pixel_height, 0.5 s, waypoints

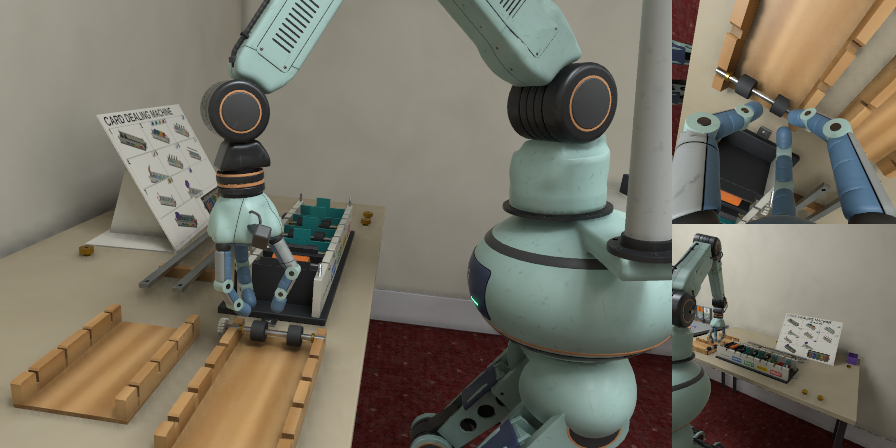R -92 299 628, 11 99 -1, -99 11 13, 25, tips 0 -34 147, 12 7 147, -12 7 147. Base. Camera 368, 2 28 96, 100 -7 0

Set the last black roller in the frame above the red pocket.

R250319041499500500501t500500500i500500500m500500500 B500500500
